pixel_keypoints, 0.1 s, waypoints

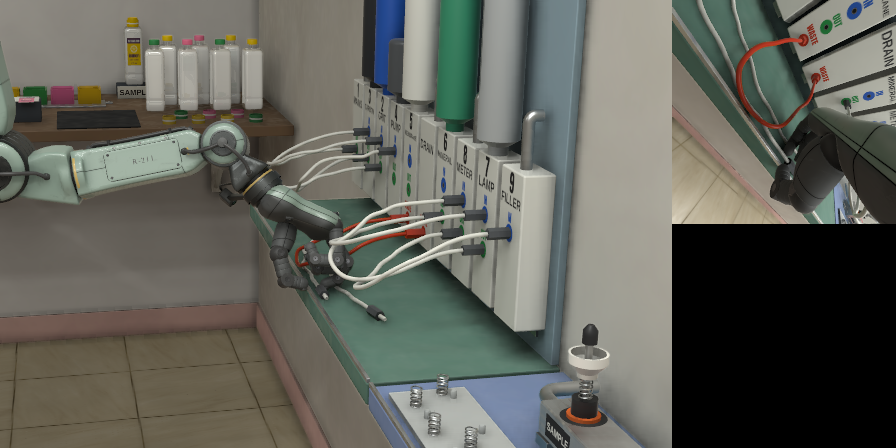R -32 103 1708, 9 97 -21, 97 -4 23, 7, tips 23 38 128, 24 75 130, 8 53 90, -13 49 80. Camera 552, 2 -96 -26

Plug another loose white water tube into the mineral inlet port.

R472486500472601500486599500t500501500i501495500m499500500r500500500
